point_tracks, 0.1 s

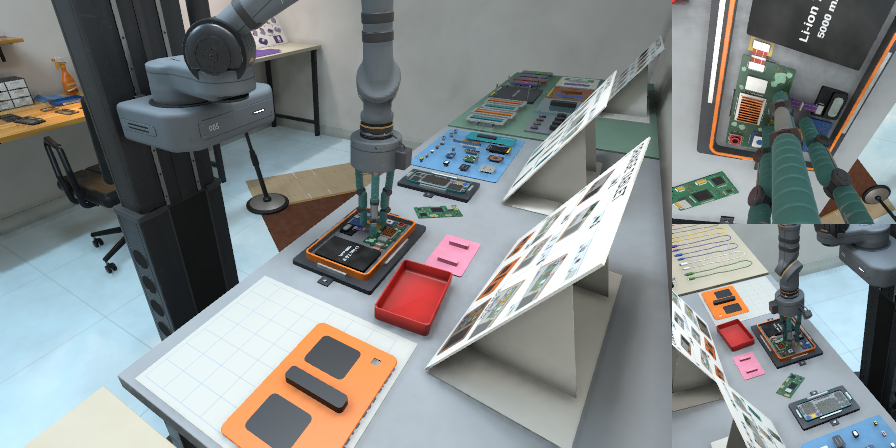R 82 -3 869, 2 85 52, -89 25 -37, 33. Base. Camera 488, -2 -85 -52
0: (374.0, 171.0, 0.807)
1: (382.6, 218.5, 0.879)
2: (361.8, 224.5, 0.859)
base: (0.000, 0.000, 0.000)

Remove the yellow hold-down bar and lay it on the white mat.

0: (374.1, 171.4, 0.807)
1: (380.6, 219.4, 0.878)
2: (363.8, 224.3, 0.862)
